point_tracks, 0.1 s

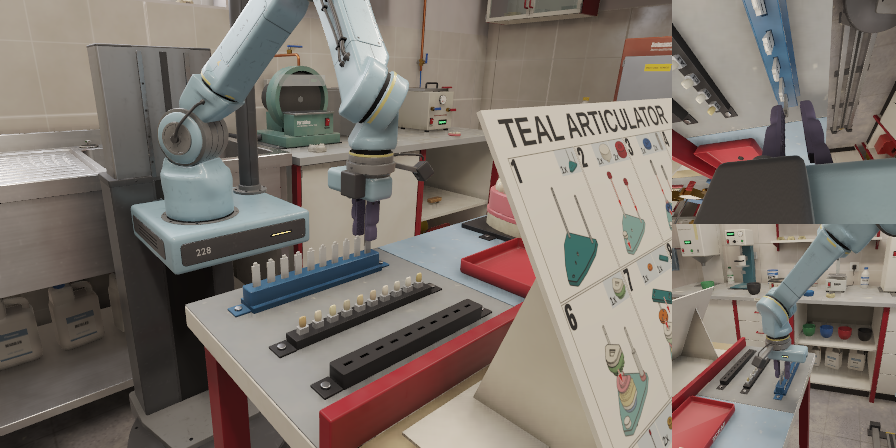R 48 11 665, -1 95 32, -61 -26 75, 17. Base. Camera 283, 1 -95 -32
0: (370.2, 150.0, 0.627)
1: (375.7, 233.5, 0.651)
2: (359.2, 226.9, 0.678)
base: (0.000, 0.000, 0.000)

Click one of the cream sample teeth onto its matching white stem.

0: (371.5, 136.8, 0.610)
1: (377.0, 223.0, 0.634)
2: (360.1, 216.6, 0.662)
